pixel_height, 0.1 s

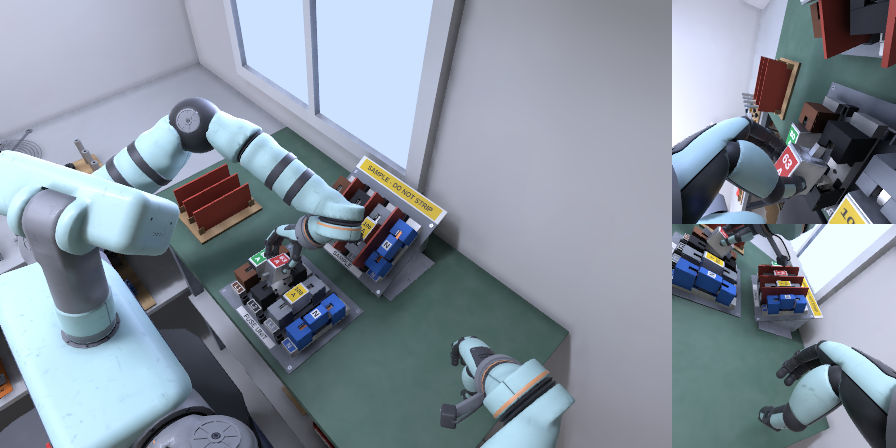R 193 652 254, 0 100 0, 0 0 100, 37, tips 12 14 104, 18 64 105, 3 65 105. L -115 699 503, -37 87 -32, 66 0 -75, 23, tips 13 -21 104, 17 -57 105, 4 -57 106. Base. Camera 803, 0 76 66, 100 0 0

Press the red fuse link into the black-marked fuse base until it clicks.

R461375152500500500499t500500500i500500500m500500500 L279263098500500501486t502474490i500516495m500511496 B500500500
